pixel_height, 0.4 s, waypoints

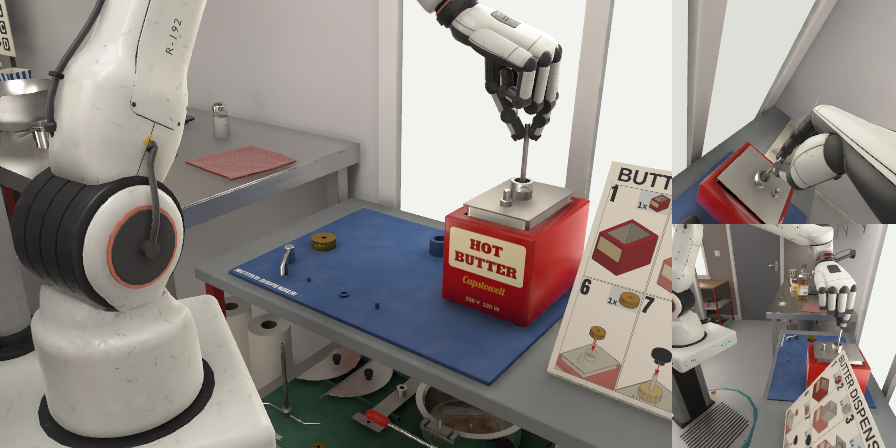R 278 265 979, 15 99 3, 86 -11 -49, 0, tips 23 55 176, 24 78 178, 9 64 89, -14 61 79, -31 59 72. Base. Camera 552, -1 39 92, 100 3 0

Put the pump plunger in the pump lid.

R523151249499500498500t503514495i502485495m500500500r499500500l501500501 B500500500
